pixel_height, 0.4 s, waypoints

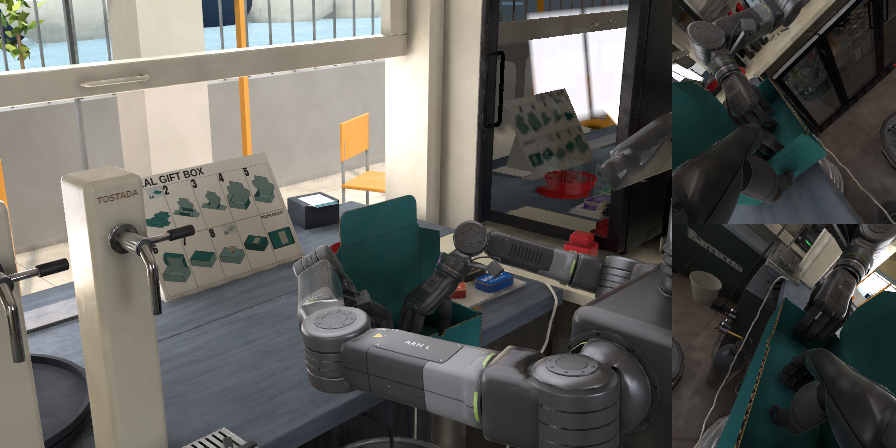R 173 711 1415, 0 100 1, -88 0 -48, 34, tips 14 22 124, 21 71 125, 4 71 125, -13 72 122, -28 73 109. L 55 690 1321, 0 100 2, -80 1 -59, 10, tips 15 -39 122, 20 -63 124, 4 -63 124, -13 -62 120, -27 -65 109. Base. Camera 729, -1 31 95, 100 2 0

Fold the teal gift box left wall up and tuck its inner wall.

R430347005501500498501t503501500i500503501m501499500l500500500 L371354039498500503490t503471484i501513496m500505498r500501500l500500500 B500500500
